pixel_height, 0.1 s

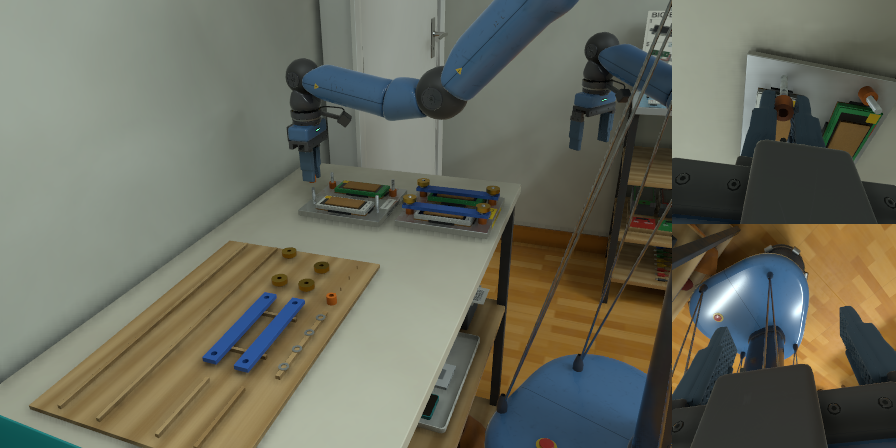R 607 486 1397, 0 100 0, 87 0 50, 94. L -86 477 1251, 0 100 0, 43 0 90, 17. Base. Camera 567, -3 44 90, 100 6 0

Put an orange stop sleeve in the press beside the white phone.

R589140081 L311177079500500500493 B500500500
